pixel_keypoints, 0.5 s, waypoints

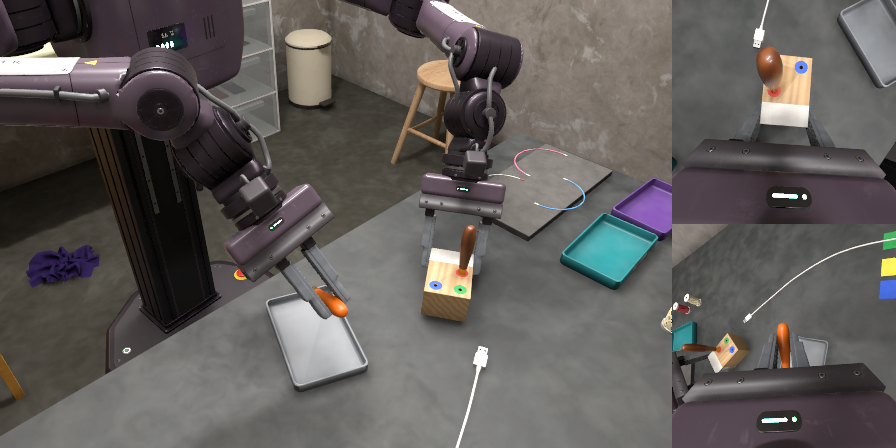R -7 85 596, 58 79 18, -75 61 -25, 16. L 164 54 765, -12 98 15, -97 -15 19, 60. Camera 551, 0 -79 -61

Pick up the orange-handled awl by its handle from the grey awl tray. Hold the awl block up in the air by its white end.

R393456435505514402498540406 L590368447551494448602506457
